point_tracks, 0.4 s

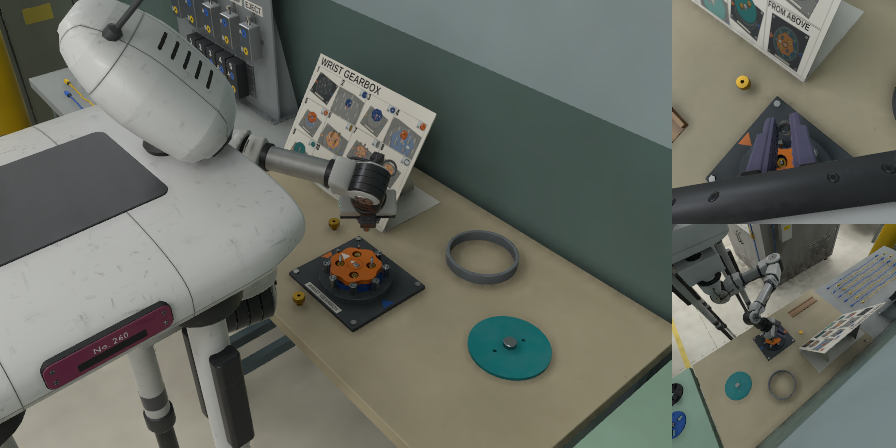R 65 -13 1445, 2 27 96, 100 -2 -2, 15. Base. Camera 998, -2 -79 -62
0: (367.0, 199.7, 1.329)
1: (357.6, 216.9, 1.445)
2: (373.8, 216.6, 1.445)
base: (0.000, 0.000, 0.000)

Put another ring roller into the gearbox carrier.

0: (359.2, 214.0, 1.336)
1: (352.9, 230.4, 1.451)
2: (362.3, 230.2, 1.451)
